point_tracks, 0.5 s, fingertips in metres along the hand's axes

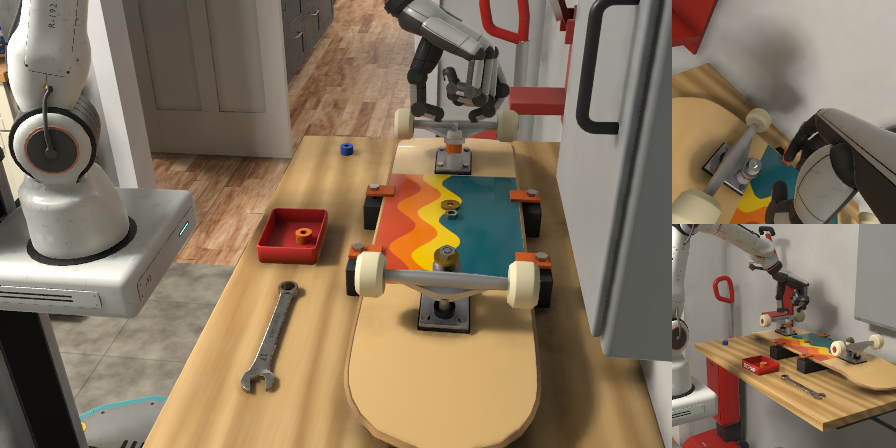R 186 -156 1109, 1 95 32, 98 5 -17, 20, tips 24 38 155, 24 95 157, 9 62 105, -14 57 93, -30 56 85. Base. Camera 573, -4 -87 -50
0: (458.4, 43.3, 1.071)
1: (442.0, 122.2, 1.113)
2: (467.7, 122.9, 1.106)
3 thumb: (0.024, 0.038, 0.155)
4 index: (0.024, 0.095, 0.157)
5 middle: (0.009, 0.062, 0.105)
6 ring: (-0.014, 0.057, 0.093)
7 little: (-0.030, 0.056, 0.085)
base: (0.000, 0.000, 0.000)

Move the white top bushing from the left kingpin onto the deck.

0: (458.4, 60.7, 1.120)
1: (442.1, 135.8, 1.161)
2: (466.9, 136.6, 1.154)
3 thumb: (0.024, 0.037, 0.155)
5 middle: (0.009, 0.062, 0.104)
6 ring: (-0.014, 0.058, 0.093)
7 little: (-0.030, 0.056, 0.084)
